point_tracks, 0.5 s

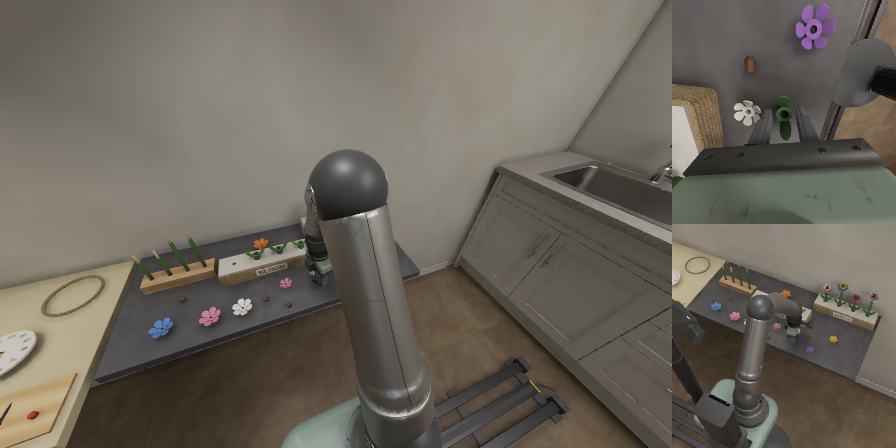R -52 188 774, 0 78 63, 53 53 -66, 33. Base. Camera 666, 0 -78 -63
0: (318.3, 253.4, 0.699)
1: (316.3, 272.2, 0.792)
2: (323.7, 282.9, 0.757)
base: (0.000, 0.000, 0.000)

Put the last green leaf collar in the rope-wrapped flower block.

0: (318.6, 256.8, 0.709)
1: (316.5, 274.9, 0.802)
2: (323.9, 285.6, 0.767)
